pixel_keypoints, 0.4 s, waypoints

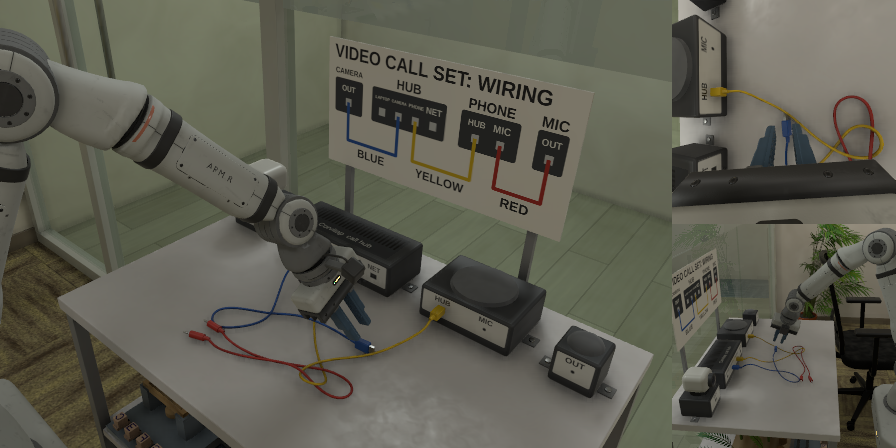R 33 158 945, 46 74 50, -55 68 -49, 21. Base. Camera 668, 1 -86 -50

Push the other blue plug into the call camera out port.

R482592519525655518511684518 B500500500
